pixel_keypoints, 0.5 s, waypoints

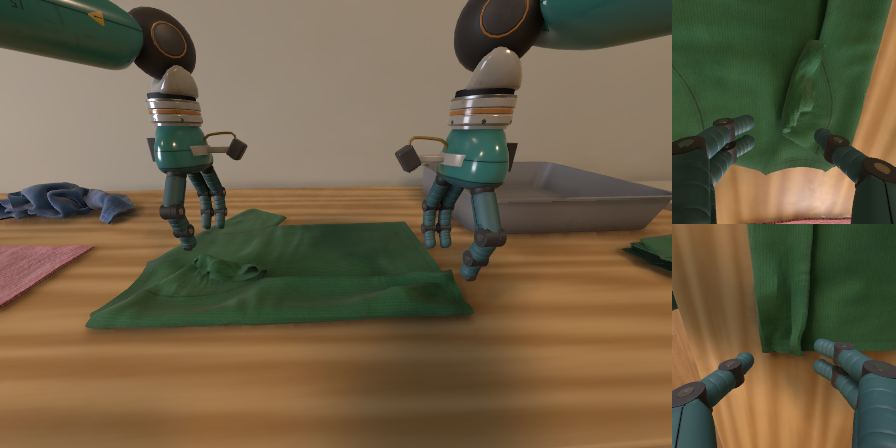R 151 34 307, 0 93 37, -6 -37 93, 60, tips 0 -39 146, 12 38 147, -12 38 146. L -209 7 367, 1 94 35, 6 35 -93, 60, tips 0 40 146, 12 -38 147, -12 -38 147. Base. Head -3 27. Camera 246, 0 -89 -45

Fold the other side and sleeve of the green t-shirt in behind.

R640360448633535488600488493t500500500i500500500m500500500 L341356454350499485376466491t500500500i500500500m500500500 B500500500
